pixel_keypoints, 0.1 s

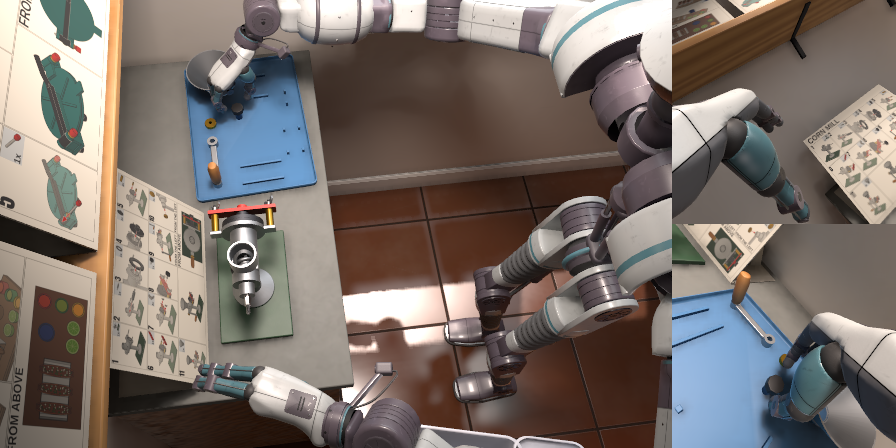R -257 -313 1596, -1 44 90, -84 48 -24, 31, tips 21 22 153, 22 93 155, 9 55 93. L -146 265 994, -62 19 76, 74 47 49, 119, tips 21 14 152, 30 -130 154, 6 -130 154. Base. Camera 2225, 0 -44 -90

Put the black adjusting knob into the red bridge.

R393274508407315507392326508t500504500i500495500m500500500 L450749500t500500500i500500500m500500500 B500500500
